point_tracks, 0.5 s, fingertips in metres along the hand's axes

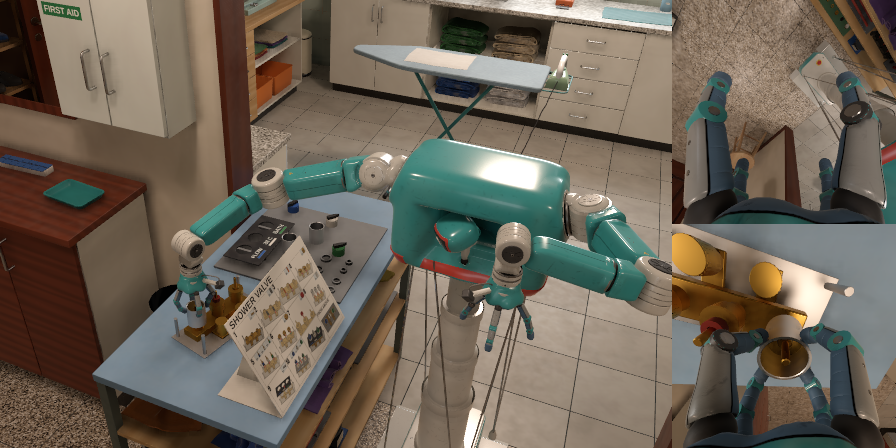R -401 236 1871, -3 84 55, -91 21 -36, 48, tips 0 -30 123, 31 0 123, 0 31 123, -30 0 123. L 348 219 1418, -2 83 55, -91 -24 33, 126, tips 0 73 123, 73 0 123, 0 -73 123, -73 0 123. Base. Camera 1348, 2 -83 -55
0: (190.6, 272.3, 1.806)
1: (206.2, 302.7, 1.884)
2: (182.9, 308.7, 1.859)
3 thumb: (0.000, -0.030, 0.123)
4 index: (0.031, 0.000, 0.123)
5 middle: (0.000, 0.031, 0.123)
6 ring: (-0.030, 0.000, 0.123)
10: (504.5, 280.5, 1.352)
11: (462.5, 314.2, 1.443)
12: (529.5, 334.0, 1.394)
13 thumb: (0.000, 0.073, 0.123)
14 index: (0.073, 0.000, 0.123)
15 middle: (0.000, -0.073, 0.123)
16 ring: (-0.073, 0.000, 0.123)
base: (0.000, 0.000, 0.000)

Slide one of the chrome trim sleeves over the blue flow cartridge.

0: (191.6, 278.2, 1.817)
1: (204.2, 308.9, 1.892)
2: (186.6, 313.5, 1.874)
3 thumb: (0.000, -0.026, 0.122)
4 index: (0.025, 0.000, 0.122)
5 middle: (0.000, 0.025, 0.122)
6 ring: (-0.024, 0.000, 0.122)
10: (504.5, 280.5, 1.352)
11: (462.6, 314.2, 1.443)
12: (529.5, 334.0, 1.394)
